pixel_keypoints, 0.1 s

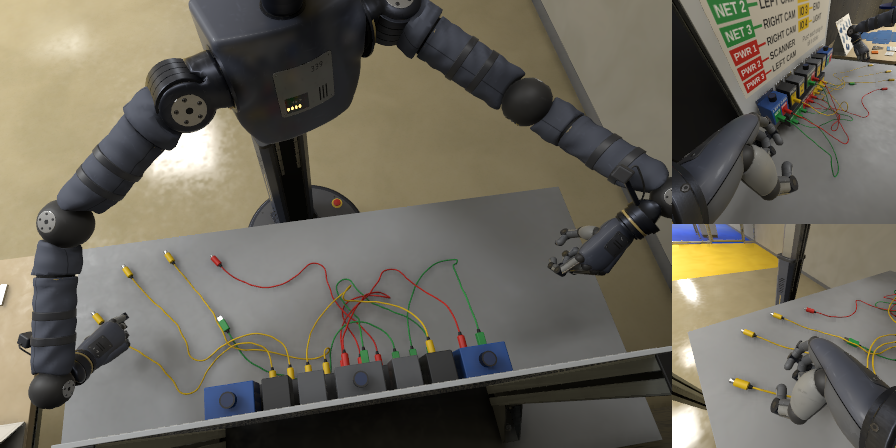R -542 255 1017, -38 12 92, 70 -62 36, 13, tips 17 27 106, 18 67 108, 6 44 74, -10 40 66, -21 39 60. L 438 57 866, -42 15 90, 49 -79 36, 16, tips 17 -25 106, 17 -69 107, 7 -44 74, -10 -40 66, -22 -40 59. Base. Camera 1108, 1 -41 -91

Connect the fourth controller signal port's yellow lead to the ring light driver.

R261660507261665504273645507i500500500m500500500l500500500 L772532500717528501711553499t500500500i500500500m500500500r500500500l500500499
